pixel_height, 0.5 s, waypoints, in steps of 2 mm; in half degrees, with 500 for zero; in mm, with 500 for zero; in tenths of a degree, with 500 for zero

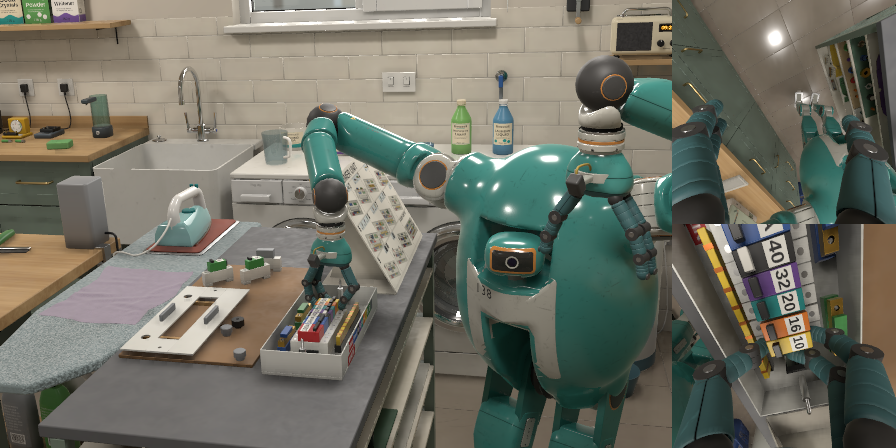R -40 695 1628, -3 100 -2, -90 -2 44, 26, tips 0 -22 143, 12 32 146, -12 10 142. L 337 404 1075, 0 100 0, -73 0 69, 126, tips 0 75 145, 12 -74 147, -12 -74 147. Base. Camera 1647, -1 30 95, 100 5 0

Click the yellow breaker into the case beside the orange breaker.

R330301477500500499485t500515495i500477496m500500499 L592254622500500500500 B500500500
